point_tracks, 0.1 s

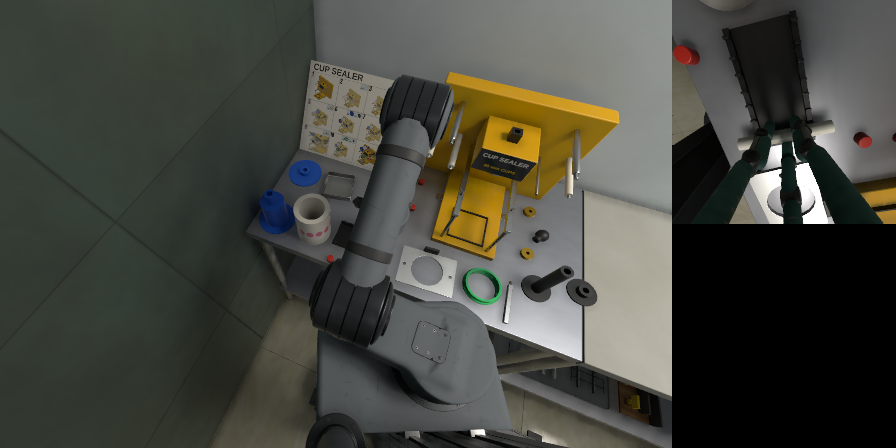R 133 63 912, 0 49 87, -14 -86 49, 27. Base. Head -1 60. Camera 841, 0 -50 -87
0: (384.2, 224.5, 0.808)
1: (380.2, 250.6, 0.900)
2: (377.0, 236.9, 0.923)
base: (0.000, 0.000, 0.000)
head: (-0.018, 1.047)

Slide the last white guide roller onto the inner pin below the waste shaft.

0: (384.6, 223.1, 0.801)
1: (379.5, 245.5, 0.901)
2: (378.2, 239.6, 0.910)
